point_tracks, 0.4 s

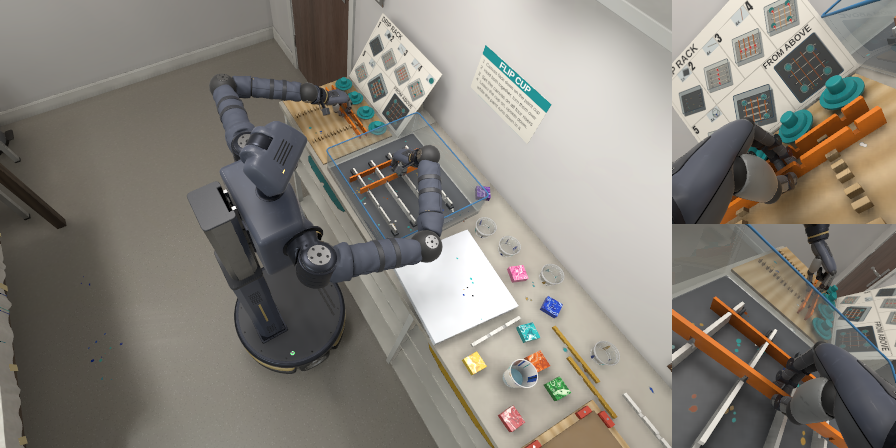R 235 -193 1514, 1 50 87, -51 -74 43, 1, tips 16 39 125, 24 56 126, 7 55 126, -10 42 56, -22 42 51. L 36 -466 1697, 24 38 90, -86 52 1, 5, tips 15 -37 124, 24 -56 126, 6 -57 125, -10 -40 66, -21 -39 59. Base. Camera 1274, 0 -50 -87
0: (401.8, 150.8, 1.410)
1: (399.2, 173.6, 1.509)
2: (396.0, 169.7, 1.519)
3: (0.016, 0.039, 0.125)
4: (0.024, 0.056, 0.126)
5: (0.007, 0.055, 0.126)
6: (-0.010, 0.042, 0.056)
7: (-0.022, 0.042, 0.051)
10: (337.0, 93.2, 1.589)
11: (341.1, 113.7, 1.697)
12: (346.2, 110.7, 1.697)
13: (0.015, -0.037, 0.124)
14: (0.024, -0.056, 0.126)
15: (0.006, -0.057, 0.125)
16: (-0.010, -0.040, 0.066)
17: (-0.021, -0.039, 0.059)
base: (0.000, 0.000, 0.000)

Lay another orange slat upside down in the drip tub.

0: (401.0, 154.5, 1.428)
1: (398.4, 176.6, 1.527)
2: (395.3, 173.0, 1.536)
3: (0.017, 0.052, 0.120)
4: (0.023, 0.050, 0.124)
5: (0.006, 0.048, 0.123)
6: (-0.010, 0.043, 0.056)
7: (-0.021, 0.041, 0.051)
10: (337.0, 93.5, 1.590)
11: (341.6, 113.7, 1.698)
12: (345.7, 111.2, 1.698)
13: (0.016, -0.044, 0.122)
14: (0.023, -0.051, 0.124)
15: (0.007, -0.053, 0.124)
17: (-0.021, -0.039, 0.058)
